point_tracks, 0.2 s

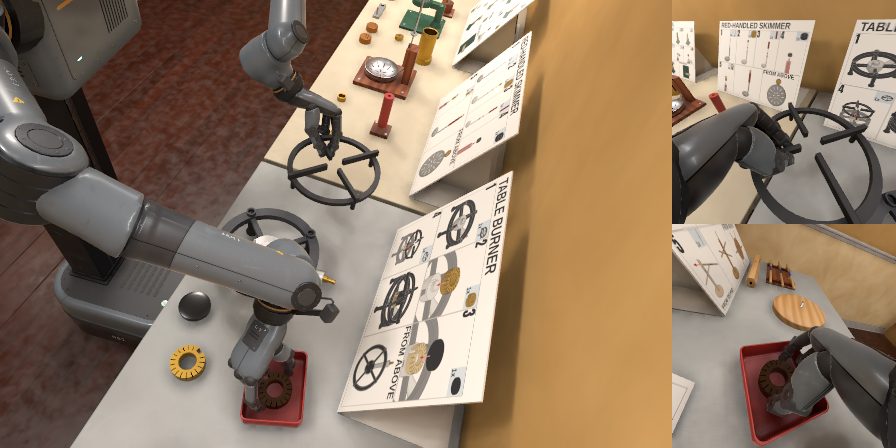R -108 272 747, 13 74 66, -68 56 -48, 37, tips 17 9 124, 27 81 125, 6 45 63, -14 42 56. L -21 -158 945, 8 92 38, -88 25 -40, 0, tips 17 -38 123, 24 -56 125, 6 -54 125, -14 -43 56. Camera 1571, 12 -60 -79
0: (252.3, 345.4, 0.667)
1: (283.2, 372.8, 0.761)
2: (257.6, 397.9, 0.733)
3: (0.017, 0.009, 0.124)
4: (0.027, 0.081, 0.125)
5: (0.006, 0.045, 0.063)
6: (-0.014, 0.042, 0.056)
10: (319.5, 90.2, 0.899)
11: (320.7, 149.5, 0.941)
12: (329.2, 147.8, 0.949)
13: (0.017, -0.038, 0.123)
14: (0.024, -0.056, 0.125)
15: (0.006, -0.054, 0.125)
16: (-0.014, -0.043, 0.056)

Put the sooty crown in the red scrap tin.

0: (251.3, 343.2, 0.661)
1: (283.6, 370.2, 0.756)
2: (255.9, 397.3, 0.726)
3: (0.017, 0.004, 0.124)
4: (0.027, 0.086, 0.125)
5: (0.006, 0.044, 0.065)
6: (-0.013, 0.042, 0.058)
10: (319.1, 88.9, 0.899)
11: (320.6, 148.4, 0.940)
12: (329.0, 146.7, 0.948)
13: (0.025, -0.071, 0.105)
14: (0.022, -0.034, 0.114)
15: (0.006, -0.043, 0.119)
